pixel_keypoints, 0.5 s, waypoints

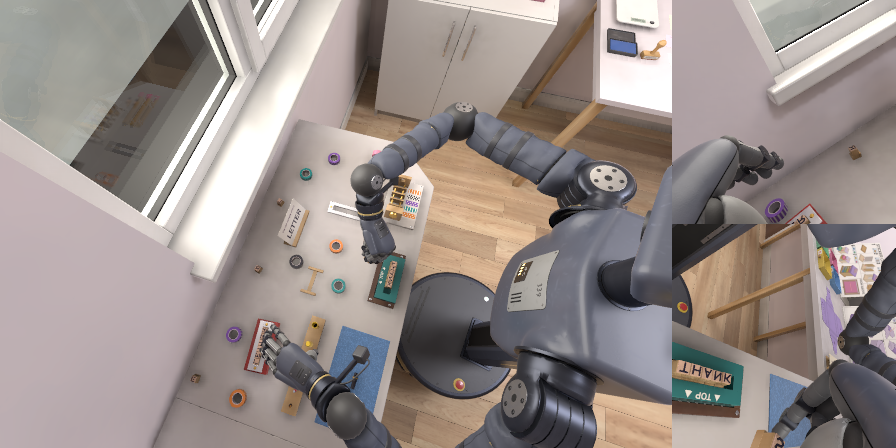R 88 86 817, -30 60 74, 65 70 -30, 4, tips 15 32 124, 16 57 125, 6 45 63, -10 43 56, -22 42 51. L -100 279 738, -20 0 98, 84 52 17, 96, tips 15 12 123, 21 -106 124, 4 -106 125, -13 -107 122, -28 -104 102. Base. Camera 1720, -2 -37 -93

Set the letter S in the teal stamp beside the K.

R564550548549590533556593539t502511497i502490496m500499500r500500500l500500500 L461707500 B500500500
